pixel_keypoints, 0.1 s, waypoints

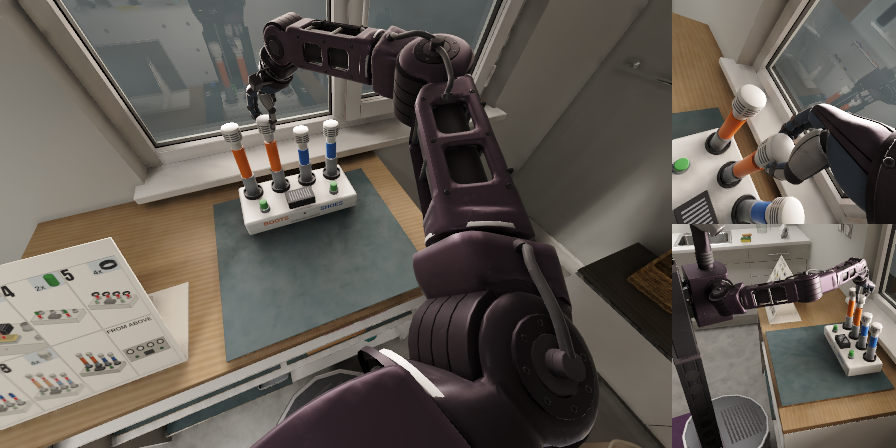R -170 -248 577, -2 62 79, -77 -51 38, 32, tips 13 16 104, 19 62 105, 6 61 105, -9 36 47, -18 35 42. Base. Head -37 51. Camera 589, 0 -61 -79

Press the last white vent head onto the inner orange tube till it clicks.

R418267511436354513424346505t503537485i499479494m499482493r501499501l501499501 B500500500 E501500
